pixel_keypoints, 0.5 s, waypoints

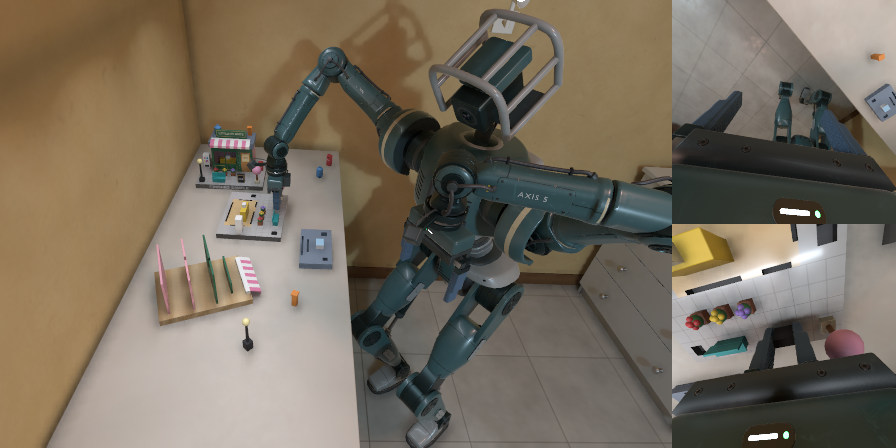R -200 -70 1408, -7 80 60, 0 -60 80, 25. L 166 90 755, -8 79 60, -53 -55 65, 110. Base. Camera 1624, 7 -79 -60

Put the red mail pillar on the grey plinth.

R440422500440475496441460504 L604493501 B500500500
